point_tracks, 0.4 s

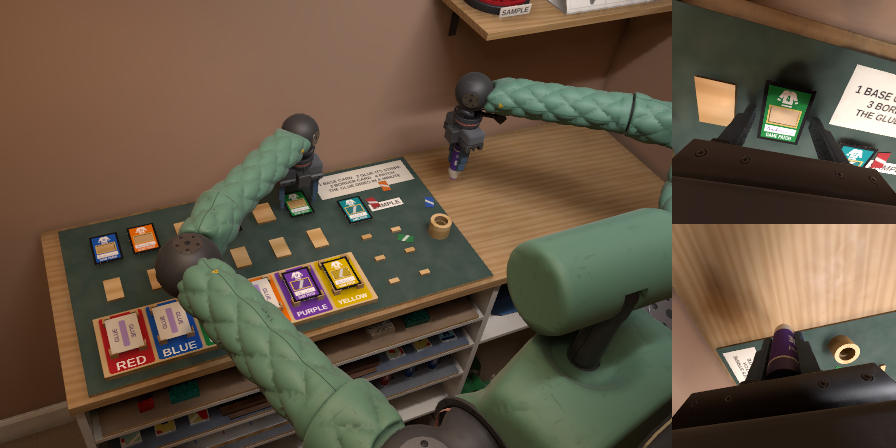R 305 -158 1693, -7 72 69, 39 66 -64, 29. L -98 -62 1684, -8 71 70, 92 -22 33, 74. Base. Camera 1163, 7 -72 -69
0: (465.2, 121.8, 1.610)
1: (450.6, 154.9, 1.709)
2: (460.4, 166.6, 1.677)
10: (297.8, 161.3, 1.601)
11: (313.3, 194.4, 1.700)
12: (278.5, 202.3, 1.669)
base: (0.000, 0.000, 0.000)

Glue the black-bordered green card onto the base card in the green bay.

0: (465.3, 121.7, 1.610)
1: (451.4, 155.8, 1.706)
2: (459.6, 165.5, 1.680)
10: (297.8, 162.7, 1.604)
11: (313.4, 195.8, 1.702)
12: (278.6, 203.7, 1.672)
